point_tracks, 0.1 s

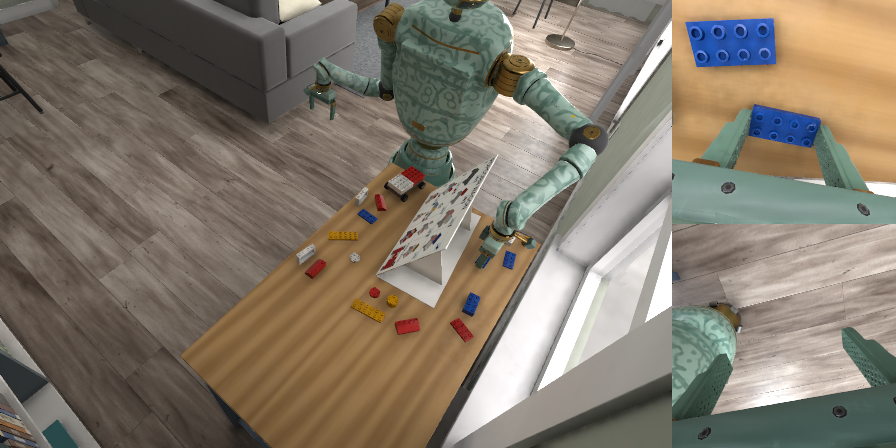R -65 -519 1785, -7 63 77, -77 -52 36, 110. L 472 106 1223, -6 63 78, -66 56 -50, 63. Base. Camera 1741, 6 -63 -78
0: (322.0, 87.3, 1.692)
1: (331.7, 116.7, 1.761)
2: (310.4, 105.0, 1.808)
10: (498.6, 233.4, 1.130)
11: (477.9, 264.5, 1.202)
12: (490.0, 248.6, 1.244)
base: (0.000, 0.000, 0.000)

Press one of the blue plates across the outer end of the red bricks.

10: (499.5, 231.8, 1.125)
11: (479.4, 262.1, 1.199)
12: (490.0, 248.2, 1.236)
